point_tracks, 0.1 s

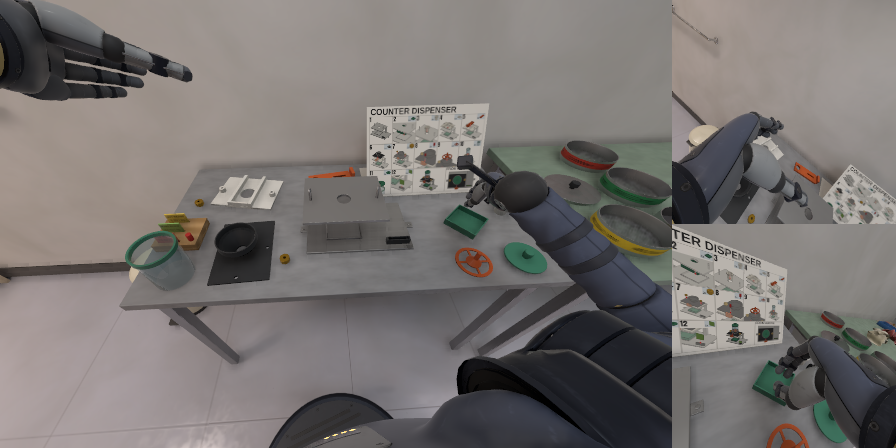R 356 -62 623, -8 38 92, 64 -69 34, 10, tips 16 35 122, 23 59 124, 6 61 124, -10 40 65, -22 39 59. L -215 -189 279, 55 -21 81, 79 43 -43, 96, tips 15 12 123, 21 -106 124, 4 -106 125, -13 -107 122, -28 -104 102. Base. Head -21 47. Camera 568, 0 -68 -73
0: (502.8, 173.7, 0.513)
1: (467.0, 203.3, 0.618)
2: (472.0, 195.9, 0.628)
3: (0.016, 0.035, 0.122)
4: (0.023, 0.059, 0.124)
5: (0.006, 0.061, 0.124)
6: (-0.010, 0.040, 0.065)
7: (-0.022, 0.039, 0.059)
10: (-28.6, 11.9, 0.183)
11: (178.0, 71.5, 0.254)
12: (132.8, 57.4, 0.304)
13: (0.015, 0.012, 0.123)
14: (0.021, -0.106, 0.124)
15: (0.004, -0.106, 0.125)
16: (-0.013, -0.107, 0.122)
17: (-0.028, -0.104, 0.102)
base: (0.000, 0.000, 0.000)
head: (-0.362, 0.818)

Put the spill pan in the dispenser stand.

0: (488.2, 185.1, 0.555)
1: (463.9, 211.5, 0.661)
2: (468.0, 206.0, 0.667)
3: (0.016, 0.042, 0.121)
4: (0.022, 0.056, 0.123)
5: (0.006, 0.057, 0.123)
6: (-0.010, 0.040, 0.062)
7: (-0.021, 0.039, 0.056)
10: (-28.7, 12.4, 0.183)
11: (177.7, 71.9, 0.254)
12: (132.7, 57.8, 0.304)
